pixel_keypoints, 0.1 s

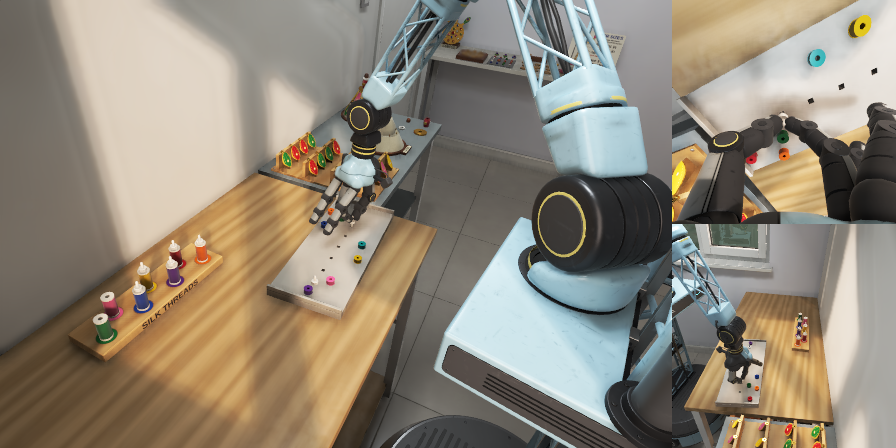R 45 -26 1170, -12 84 54, -76 27 -59, 0, tips 0 -13 175, 30 112 167, 0 10 178, -30 109 169. Camera 713, 6 -81 -58

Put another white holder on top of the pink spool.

R522406478517467477514468481t500509497i500492505m500486494r500497502
